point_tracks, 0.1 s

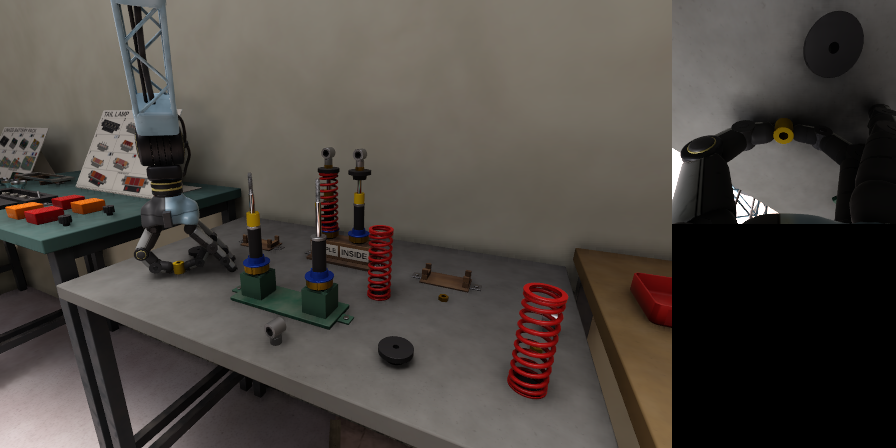R -356 104 785, 0 95 30, 95 -10 31, 19, tips 0 -23 157, 30 113 166, 0 19 159, -30 114 166. Camera 343, 0 -95 -30
0: (170.9, 218.1, 0.748)
1: (169.2, 269.8, 0.779)
2: (187.8, 267.4, 0.790)
3: (0.000, -0.023, 0.157)
4: (0.030, 0.113, 0.166)
5: (0.000, 0.019, 0.159)
6: (-0.030, 0.114, 0.166)

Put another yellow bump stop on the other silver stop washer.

0: (173.3, 206.4, 0.741)
1: (175.2, 258.6, 0.773)
2: (186.7, 257.3, 0.780)
3: (0.000, -0.018, 0.155)
4: (0.030, 0.105, 0.171)
5: (0.000, 0.012, 0.156)
6: (-0.030, 0.106, 0.171)
